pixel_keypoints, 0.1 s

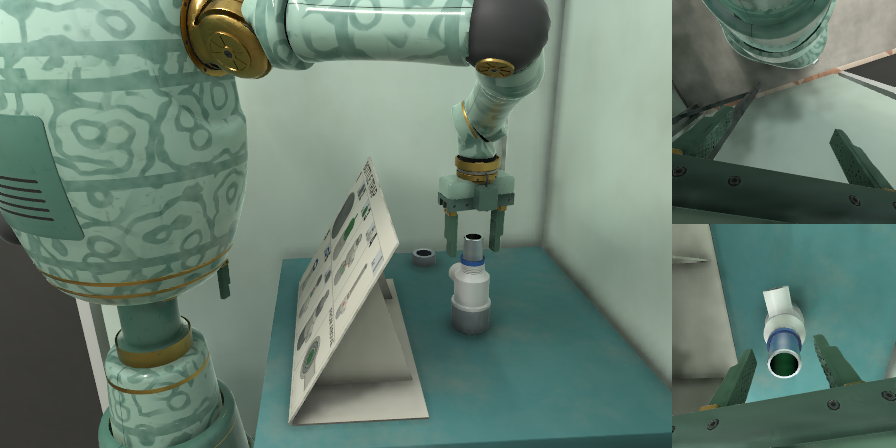R 227 36 942, 4 93 36, 98 -11 18, 65. L -279 131 1189, 5 93 36, -86 -14 48, 110. Base. Camera 537, -4 -93 -36

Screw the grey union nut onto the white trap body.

R635408514606519503656503523 L359512500 B500500500
